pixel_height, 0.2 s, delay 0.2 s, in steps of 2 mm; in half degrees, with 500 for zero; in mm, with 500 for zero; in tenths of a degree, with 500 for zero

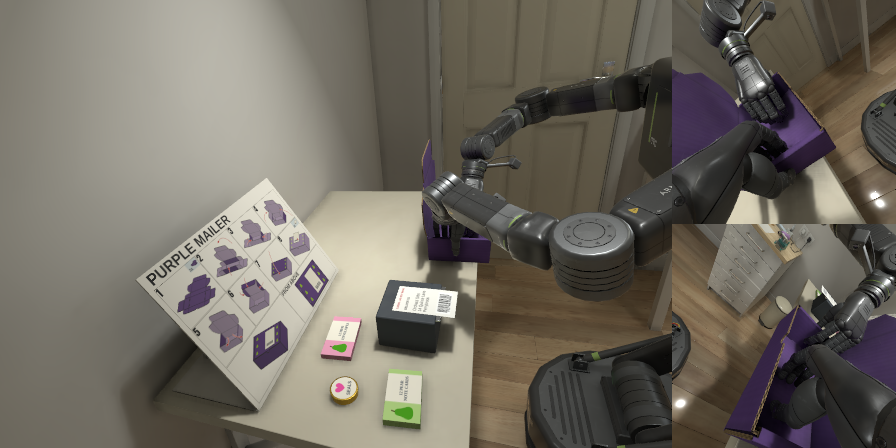R 298 544 944, -13 99 4, -36 -1 -93, 32, tips 15 24 124, 21 70 125, 4 72 125, -12 73 121, -27 74 109. L 226 525 815, 0 100 0, -32 0 -95, 16, tips 16 -35 123, 21 -66 126, 4 -67 126, -12 -66 121, -28 -62 110. Base. Camera 1382, -7 45 89, 99 14 0

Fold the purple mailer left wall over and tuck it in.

R469231410501499498515t502490501i501509502m500500500l500500500 L454245431500500500484t503474488i499518494m501511496r500501500l500501500 B500500500
